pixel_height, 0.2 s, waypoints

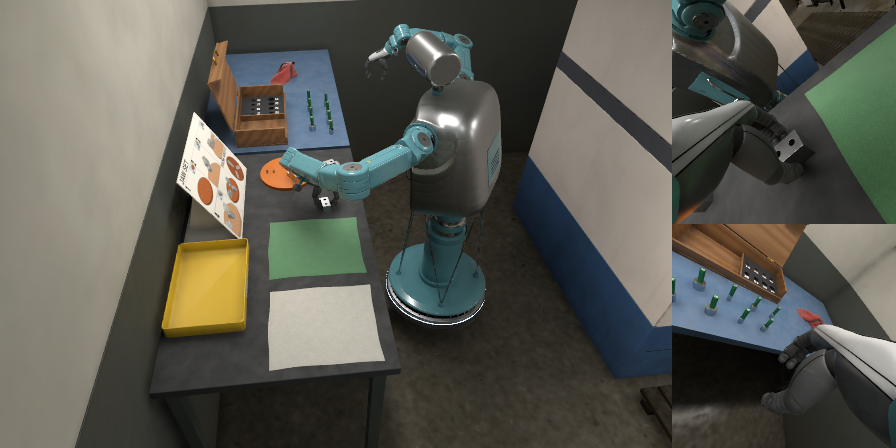R 168 920 1990, -1 100 0, -89 -1 46, 52, tips 15 13 124, 21 80 125, 4 80 125. L -47 1071 1286, 1 100 0, -98 1 -22, 34, tips 15 -22 125, 21 -70 126, 4 -70 125. Base. Camera 1089, -1 67 74, 100 1 0

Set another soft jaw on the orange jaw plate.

R375076169500500500501t499500500i500500500m500500500 L325203019500500500492t500497500i500505500m500505500 B500500500
